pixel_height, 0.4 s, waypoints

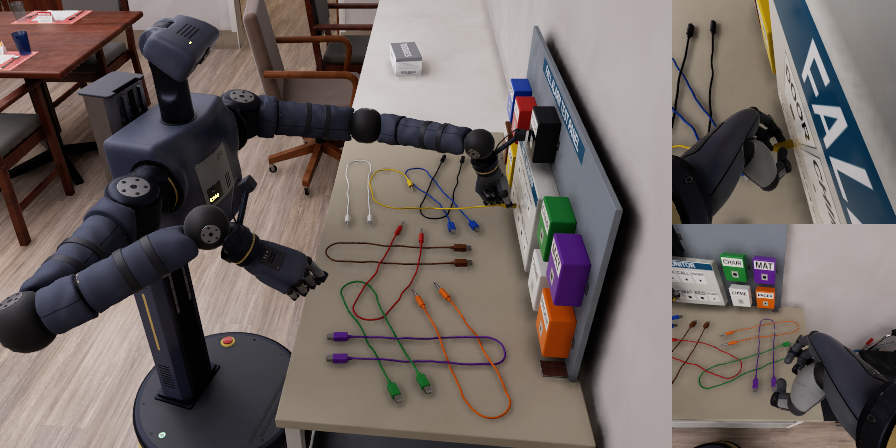R -88 717 861, 21 86 46, 91 0 -42, 14, tips 18 26 107, 18 67 108, 6 43 75, -10 40 67, -21 39 59. L 418 889 1321, 43 79 -45, -4 -48 -88, 0, tips 15 -38 105, 18 -59 108, 6 -45 63, -10 -43 56, -22 -42 51. Base. Camera 941, -2 57 82, 100 4 0

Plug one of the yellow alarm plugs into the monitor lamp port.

R302278224500500500501t500500500i500500500m500500500r500500500l500500500 L510209052500500500504t500504501i500496500m500500500r500500500l500500500 B500500500
